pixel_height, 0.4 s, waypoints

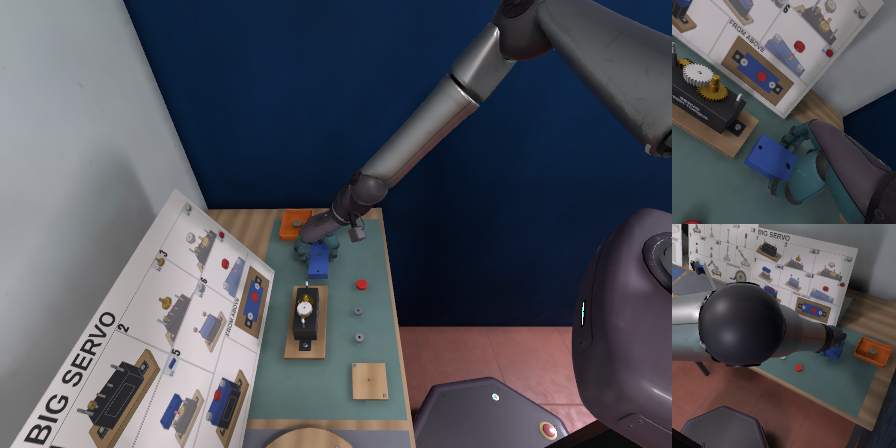R -57 581 495, -1 100 0, -100 -1 0, 41, tips 15 18 124, 23 74 125, 6 74 125, -10 40 60, -21 40 55. Base. Camera 616, -2 69 73, 100 3 0

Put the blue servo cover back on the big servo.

R314241116500500500485t502521495i499488498m500489497r500501497l500501498 B500500500
